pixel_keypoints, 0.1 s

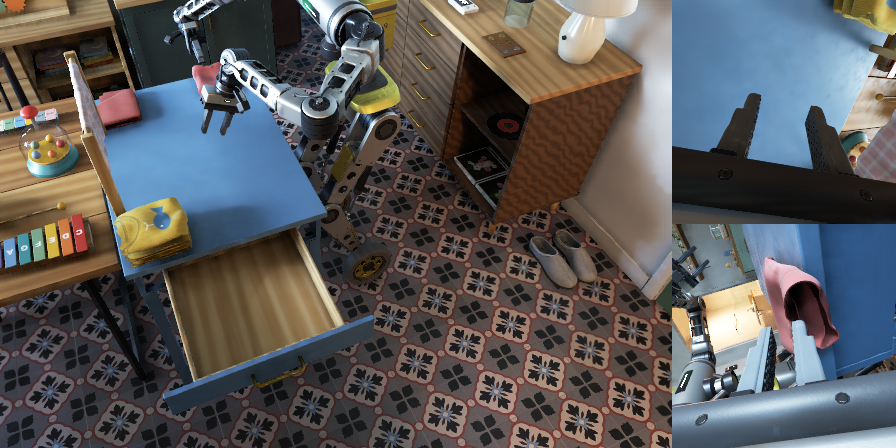R -482 -592 1993, 38 84 -39, -9 46 88, 17. L -332 -258 1522, -39 72 58, -83 0 -56, 42. Base. Camera 1949, 0 -65 -76

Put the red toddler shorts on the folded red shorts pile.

R355216500364245500365256500 L390301500367356500389359500 B500500500
